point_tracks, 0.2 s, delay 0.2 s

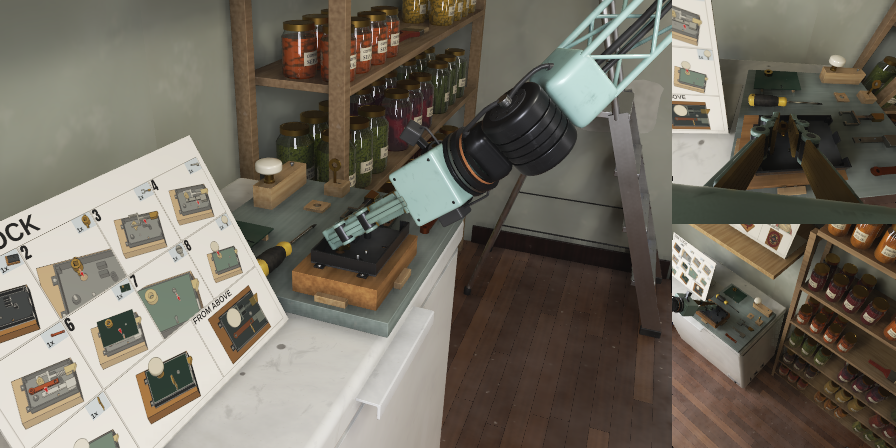R 12 11 1036, -66 37 66, 55 -36 75, 18. Camera 559, 0 -90 -43
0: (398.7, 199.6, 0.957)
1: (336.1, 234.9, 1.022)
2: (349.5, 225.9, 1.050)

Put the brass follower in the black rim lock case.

0: (398.3, 203.3, 0.960)
1: (338.9, 236.2, 1.031)
2: (345.9, 231.5, 1.046)
